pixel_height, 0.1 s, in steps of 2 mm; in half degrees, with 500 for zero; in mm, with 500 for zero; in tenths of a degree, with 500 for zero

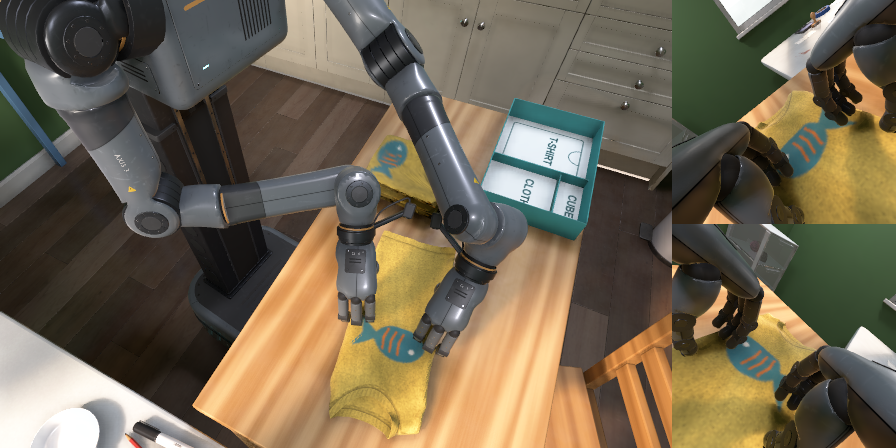R 47 708 348, 8 100 -2, -12 -1 -99, 33, tips 17 22 123, 26 71 125, 6 72 125, -15 71 121. L 161 710 303, -6 100 0, 51 3 86, 32, tips 17 -22 124, 26 -71 125, 6 -71 125, -15 -71 121. Base. Camera 1541, -1 80 60, 100 1 0

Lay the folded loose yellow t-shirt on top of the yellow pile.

R365303415500500500499t500500500i500500500m500500500r499500500 L429326414500500500500t500500500i500500500m500500500r500500500 B500500500
